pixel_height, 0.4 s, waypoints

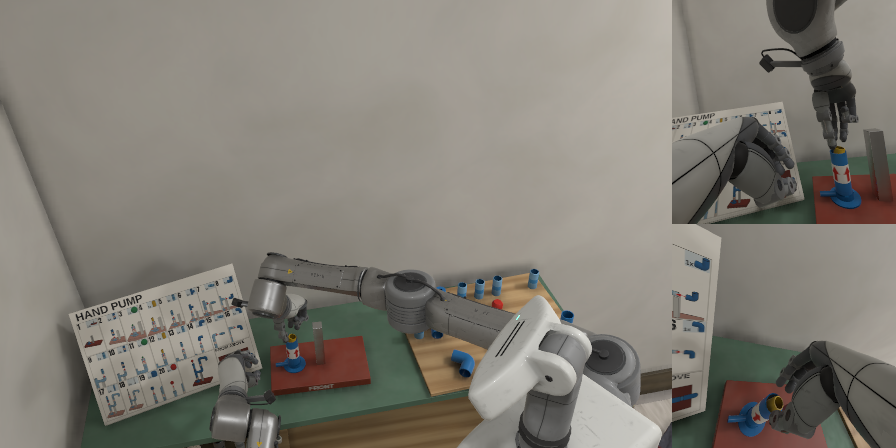R -185 1143 1126, -3 100 -1, 41 2 91, 33, tips 14 26 135, 26 75 136, 7 75 135, -11 44 71. L -268 1161 1020, 24 72 65, 45 51 -74, 12, tips 16 -37 134, 26 -64 135, 6 -65 135, -11 -44 71. Base. Camera 1300, -3 58 81, 100 6 0

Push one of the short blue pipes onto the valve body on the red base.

R306309215500500500505t499498500i500503500m500503500r500500500 L253367139500500500501t500500500i500500500m500500500r500500499 B500500500
